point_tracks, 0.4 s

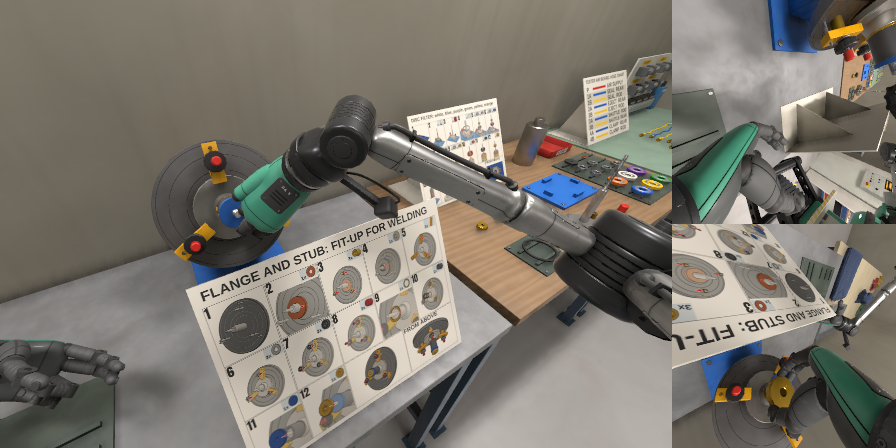R -110 -27 470, -35 -9 93, -64 75 -16, 41, tips 16 18 124, 24 73 125, 6 75 125, -10 43 56, -22 41 51. L -325 193 366, 94 16 -29, -23 -34 -91, 75, tips 15 -2 124, 23 -92 126, 6 -91 125, -10 -40 66, -22 -39 60. Base. Head -10 36. Camera 544, 1 -78 -62
0: (279.7, 210.7, 0.358)
1: (279.8, 192.9, 0.475)
2: (254.5, 220.6, 0.465)
3: (0.016, 0.018, 0.124)
4: (0.024, 0.073, 0.125)
5: (0.006, 0.075, 0.125)
6: (-0.010, 0.043, 0.056)
7: (-0.022, 0.041, 0.051)
10: (18.6, 348.4, 0.401)
11: (34.0, 381.0, 0.323)
12: (112.5, 370.6, 0.409)
13: (0.015, -0.002, 0.124)
14: (0.023, -0.092, 0.126)
15: (0.006, -0.091, 0.125)
16: (-0.010, -0.040, 0.066)
17: (-0.022, -0.039, 0.060)
base: (0.000, 0.000, 0.000)
head: (-0.168, 0.629)

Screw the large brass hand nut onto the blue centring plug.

0: (258.5, 227.9, 0.350)
1: (250.3, 203.7, 0.458)
2: (233.4, 228.0, 0.452)
3: (0.017, 0.050, 0.115)
4: (0.022, 0.057, 0.121)
5: (0.006, 0.058, 0.120)
6: (-0.011, 0.043, 0.055)
7: (-0.021, 0.041, 0.051)
10: (18.5, 348.6, 0.401)
11: (33.8, 381.2, 0.323)
12: (112.5, 370.7, 0.409)
14: (0.023, -0.091, 0.126)
15: (0.006, -0.092, 0.125)
17: (-0.021, -0.039, 0.059)
